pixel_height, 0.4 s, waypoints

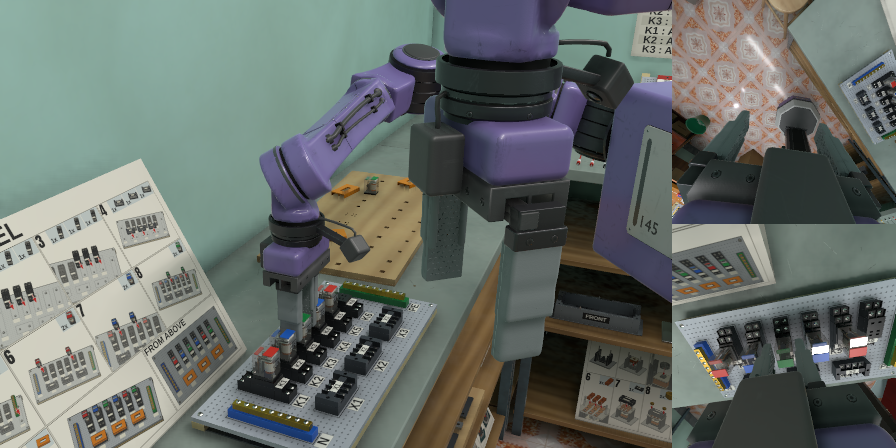R -47 478 794, 0 100 0, 40 0 91, 31. L 92 219 397, 0 100 0, -28 0 96, 94. Camera 549, 0 39 92, 100 -1 0

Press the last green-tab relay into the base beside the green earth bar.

R297310089500500500500 L475295330
